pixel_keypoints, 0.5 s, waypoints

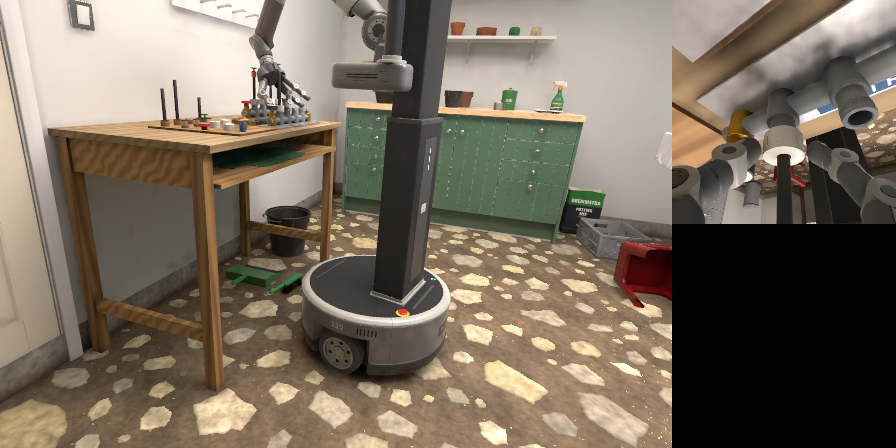R -235 -489 1640, 27 96 -9, 82 -19 54, 42, tips 0 -34 176, 30 124 157, 0 32 178, -30 125 157. Base. Camera 999, 5 -95 -32

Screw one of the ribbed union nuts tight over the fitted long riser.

R437281503438321506447321495t500515496i500496503m500477493r500495505 B500500500
